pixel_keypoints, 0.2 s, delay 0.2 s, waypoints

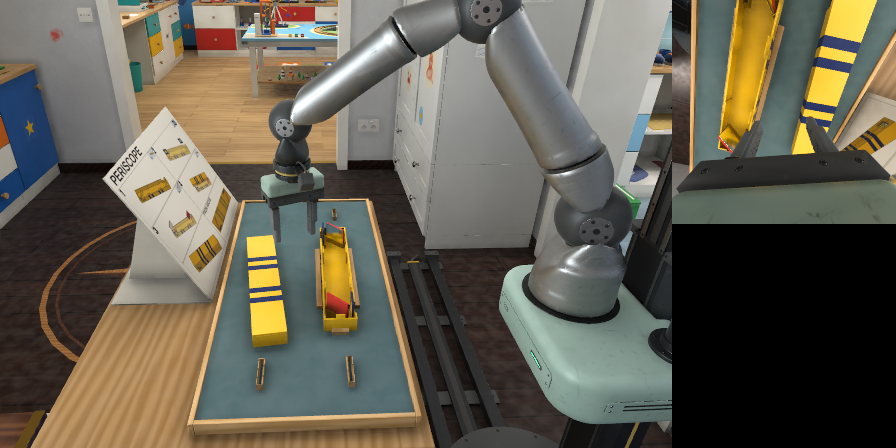R -83 14 994, -1 87 49, -90 20 -38, 62. Camera 609, 1 -87 -49

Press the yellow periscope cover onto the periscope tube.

R428450448456532445406540457
